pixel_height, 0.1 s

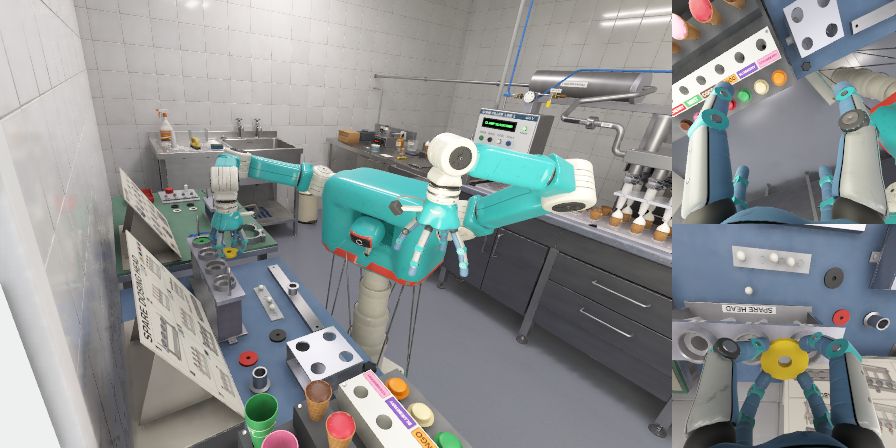R -275 480 872, 1 100 -1, -18 0 -98, 46, tips 0 -29 123, 30 0 123, 0 30 123, -29 0 123. L 218 318 607, 0 100 0, -78 0 63, 126, tips 0 73 123, 73 0 123, 0 -73 123, -73 0 123. Base. Camera 736, 3 39 92, 100 -8 0

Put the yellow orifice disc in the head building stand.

R223253262500504501485t500505499i494500498m502493498r508500498 L428257418 B500500500
